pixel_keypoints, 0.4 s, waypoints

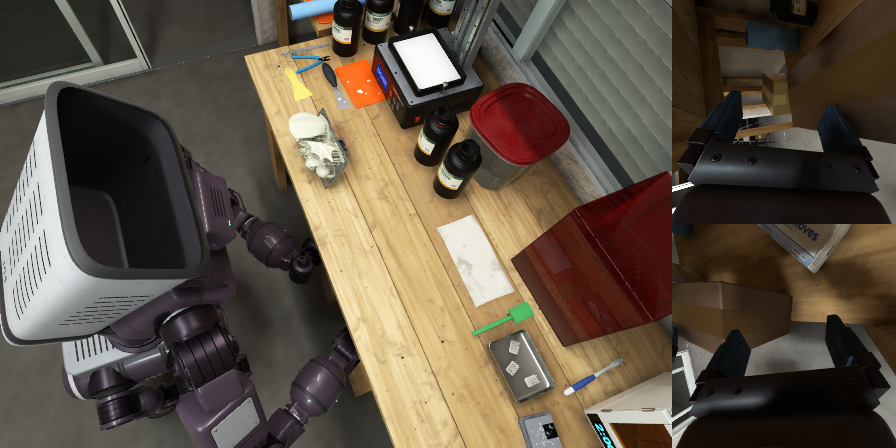R 76 318 1407, 26 -21 94, 44 90 8, 94. L -27 41 1454, 46 -58 67, -23 65 72, 94. Camera 1898, 5 -41 -91

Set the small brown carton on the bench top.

R514667507 L461509530475494527482461529
